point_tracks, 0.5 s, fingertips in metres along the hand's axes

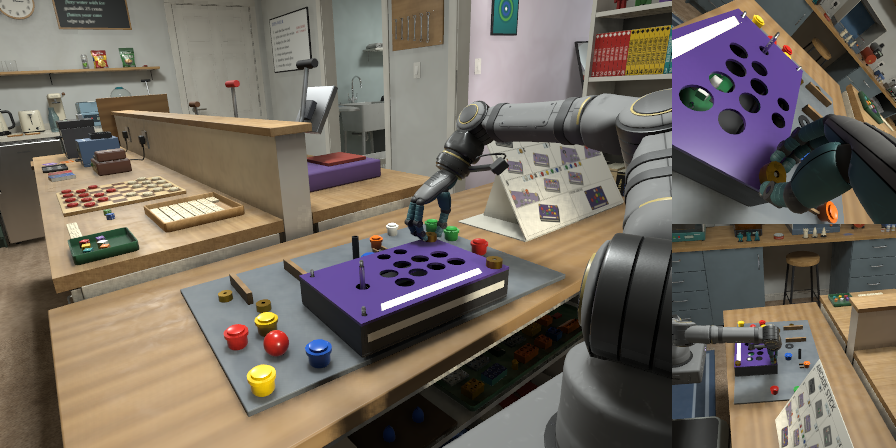R 176 16 798, 8 94 32, -96 16 -24, 19, tips 13 24 104, 20 55 105, 6 56 104. Base. Camera 358, -6 -95 -31
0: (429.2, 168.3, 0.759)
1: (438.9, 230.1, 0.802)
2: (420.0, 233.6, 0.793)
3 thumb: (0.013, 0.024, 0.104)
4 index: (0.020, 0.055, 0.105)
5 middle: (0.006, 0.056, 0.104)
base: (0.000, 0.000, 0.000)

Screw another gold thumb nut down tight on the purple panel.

0: (429.6, 168.5, 0.759)
1: (434.6, 233.6, 0.788)
2: (424.0, 230.9, 0.806)
3 thumb: (0.015, 0.035, 0.102)
4 index: (0.020, 0.053, 0.105)
5 middle: (0.005, 0.051, 0.103)
